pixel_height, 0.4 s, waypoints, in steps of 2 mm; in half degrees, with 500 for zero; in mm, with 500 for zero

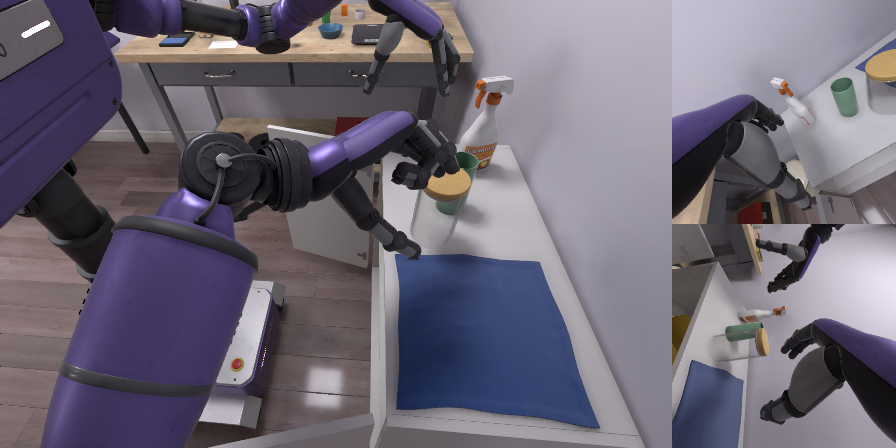R 136 393 382, 76 63 -12, 42 -35 84, 135, tips 27 1 218, 41 163 219, 11 163 219, -17 71 115, -38 69 104. L 174 416 847, 0 100 0, -100 0 8, 168, tips 26 19 216, 37 -182 218, 7 -183 219, -22 -184 213, -49 -181 180. Camera 1427, -3 75 66, 100 4 0

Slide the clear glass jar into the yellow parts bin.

R403194506480463474501t500500500i500500500m500501500l500500500 L406086505500500500500
